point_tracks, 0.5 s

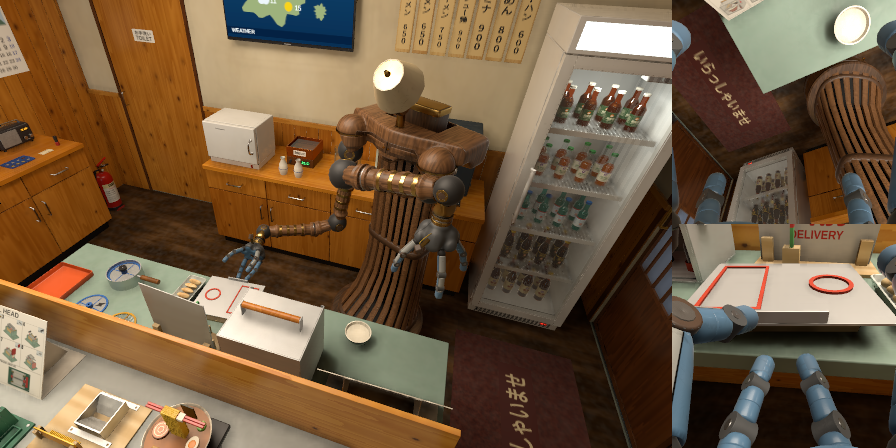R -459 238 1781, -22 69 -69, -69 39 61, 58, tips 0 -45 179, 110 0 179, 0 33 190, -32 4 189. L 294 135 1133, -3 80 60, -100 1 -6, 195, tips 0 110 179, 110 0 179, 0 -110 179, -110 0 179. Base. Camera 1319, 3 -80 -60
0: (251.6, 252.9, 1.864)
1: (246.7, 268.6, 1.757)
2: (238.3, 273.4, 1.805)
3: (0.000, -0.045, 0.179)
4: (0.110, 0.000, 0.179)
5: (0.000, 0.033, 0.190)
6: (-0.032, 0.004, 0.189)
10: (435.8, 236.5, 1.060)
11: (394.4, 266.5, 1.126)
12: (461.7, 265.5, 1.139)
13: (0.000, 0.110, 0.179)
14: (0.110, 0.000, 0.179)
15: (0.000, -0.110, 0.179)
16: (-0.110, 0.000, 0.179)
base: (0.000, 0.000, 0.000)

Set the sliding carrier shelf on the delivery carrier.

0: (249.3, 257.1, 1.835)
1: (243.9, 273.3, 1.729)
2: (235.5, 278.0, 1.777)
4: (0.109, 0.000, 0.179)
5: (0.000, 0.032, 0.189)
10: (435.7, 236.5, 1.060)
11: (394.3, 266.4, 1.126)
12: (461.6, 265.5, 1.139)
